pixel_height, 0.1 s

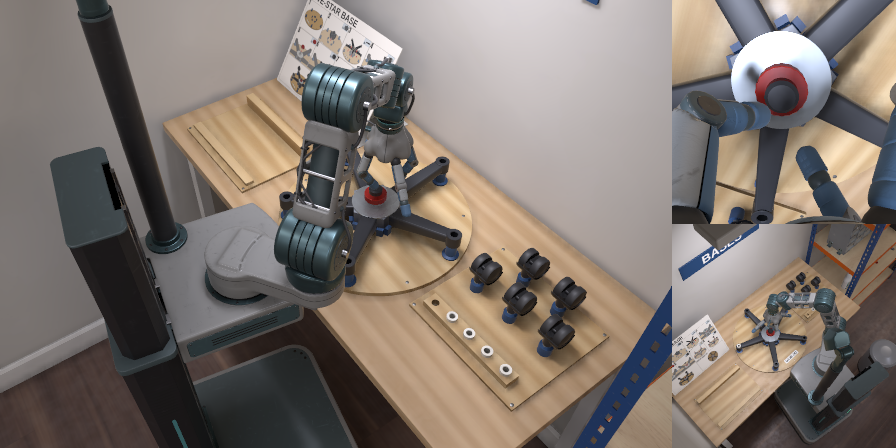R 103 997 1075, 0 100 1, 96 -1 29, 39, tips 0 -29 157, 124 0 138, 0 29 157, -124 0 138. Base. Camera 1130, -1 73 68, 100 1 0

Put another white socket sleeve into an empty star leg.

R398200126499500500500t500500500i500500500m500501500r500500500 B500500500
